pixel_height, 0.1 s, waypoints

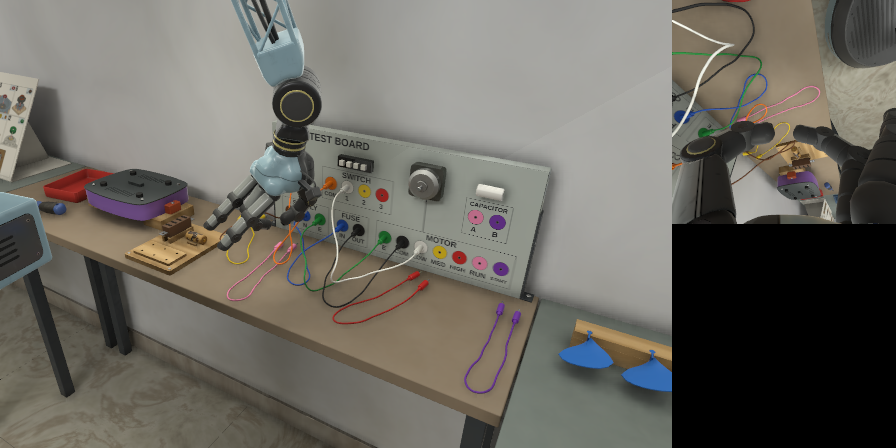R -112 438 857, -19 96 19, -80 -4 -60, 22, tips 0 -24 158, 30 125 157, 0 22 160, -30 125 157. Camera 601, 1 45 89, 100 -2 0

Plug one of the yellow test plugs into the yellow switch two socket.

R243218152493466497501t500500500i500499500m500501500r500499500
